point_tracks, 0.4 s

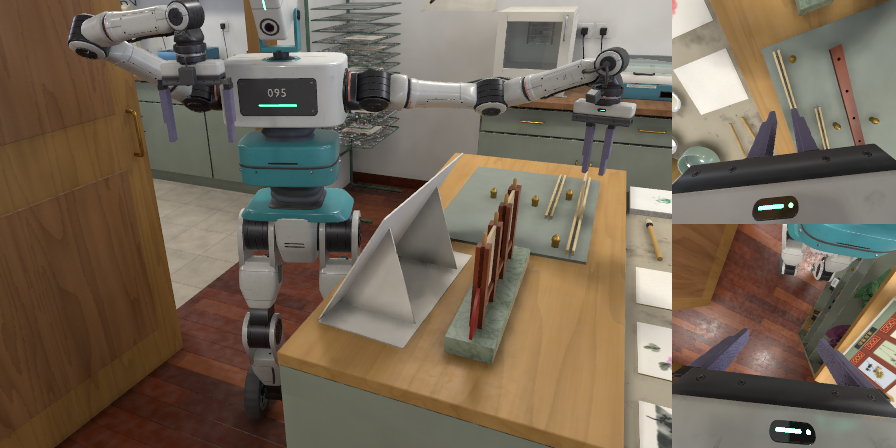R -305 -201 1253, 3 91 42, 99 2 -12, 128. L 644 -138 1371, 3 91 42, -81 -22 55, 28. Base. Camera 663, -3 -91 -42
0: (193.9, 81.6, 1.202)
1: (170.3, 134.9, 1.262)
2: (232.6, 135.1, 1.244)
10: (600.9, 120.2, 1.321)
11: (582.7, 166.0, 1.384)
12: (603.1, 169.2, 1.358)
base: (0.000, 0.000, 0.000)

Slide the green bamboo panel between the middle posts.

0: (193.7, 81.6, 1.203)
1: (170.2, 134.9, 1.262)
2: (232.5, 135.0, 1.244)
10: (601.1, 120.4, 1.320)
11: (582.9, 166.2, 1.383)
12: (603.2, 169.4, 1.357)
base: (0.000, 0.000, 0.147)
